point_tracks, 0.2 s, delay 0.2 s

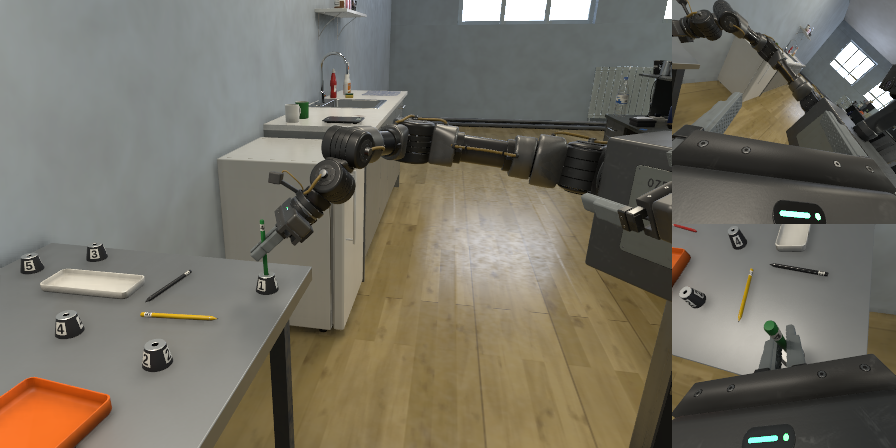R -158 57 1000, -73 67 12, -18 -35 92, 8. L 368 -53 608, -16 -27 95, 89 -45 2, 110. Base. Camera 486, 0 -94 -35
0: (299.8, 211.3, 0.986)
1: (257.2, 254.2, 0.987)
2: (256.8, 248.5, 1.013)
10: (722.4, 203.3, 0.494)
11: (680.8, 156.6, 0.609)
12: (587.7, 204.0, 0.607)
base: (0.000, 0.000, 0.000)

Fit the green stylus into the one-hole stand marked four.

0: (299.2, 199.3, 0.977)
1: (256.1, 241.9, 0.982)
2: (255.8, 238.0, 1.000)
10: (722.6, 203.1, 0.494)
11: (681.0, 156.5, 0.609)
12: (587.9, 203.8, 0.607)
